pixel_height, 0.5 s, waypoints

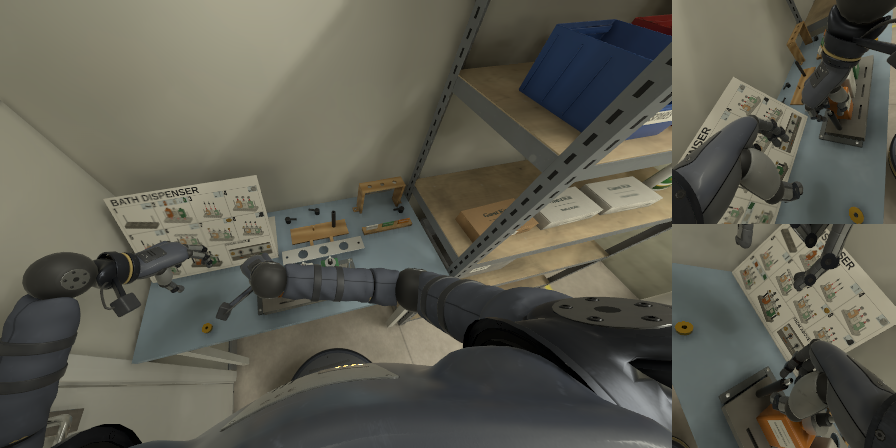R -218 627 235, -1 100 1, -69 -1 73, 14, tips 15 26 124, 15 67 126, 7 44 66, -10 42 59, -22 40 54. L -351 521 214, 0 100 0, -52 0 -85, 62, tips 15 -8 125, 24 -85 125, 6 -85 125, -10 -40 66, -21 -39 60. Base. Camera 737, 0 82 58, 100 0 0

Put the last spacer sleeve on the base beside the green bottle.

R256275152500501500503t500498501i500502500m499500507r500499505l501499504 L192274216500500500499t500500500i500499500m500500500r500500499l500500500 B500500500
